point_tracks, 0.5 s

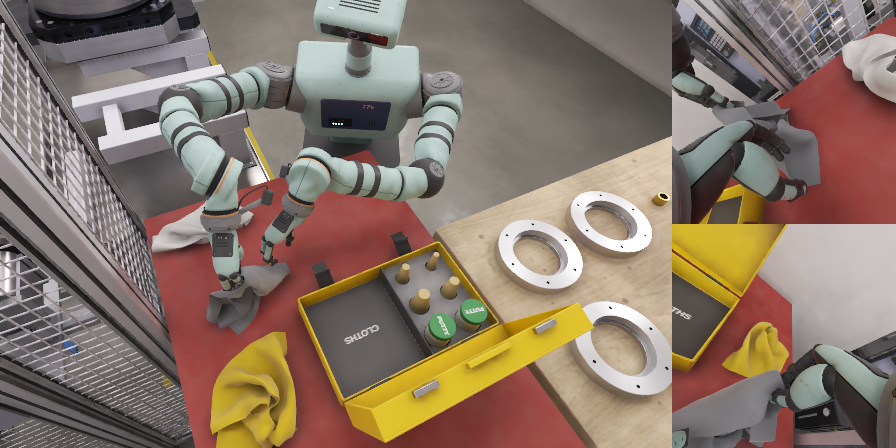R -182 104 723, -2 59 81, 2 81 -59, 0, tips 13 31 105, 18 40 105, 4 41 106. L -122 56 853, -2 59 81, 64 -61 46, 38, tips 13 -14 105, 18 -64 105, 3 -64 105. Base. Camera 792, 3 -59 -81
0: (222.6, 244.1, 0.627)
1: (236.7, 274.9, 0.729)
2: (235.3, 284.6, 0.718)
3: (0.013, 0.031, 0.105)
4: (0.018, 0.040, 0.105)
5: (0.004, 0.041, 0.106)
10: (273.3, 215.6, 0.755)
11: (288.2, 240.5, 0.866)
12: (269.5, 257.6, 0.839)
13: (0.013, -0.014, 0.105)
14: (0.018, -0.064, 0.105)
15: (0.003, -0.064, 0.105)
base: (0.000, 0.000, 0.000)

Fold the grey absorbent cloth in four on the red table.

0: (222.6, 244.0, 0.627)
1: (236.7, 274.8, 0.729)
2: (235.3, 284.5, 0.718)
3: (0.017, 0.062, 0.090)
4: (0.015, 0.023, 0.096)
5: (0.004, 0.030, 0.100)
10: (274.0, 230.9, 0.784)
11: (288.2, 253.4, 0.895)
12: (269.6, 270.0, 0.868)
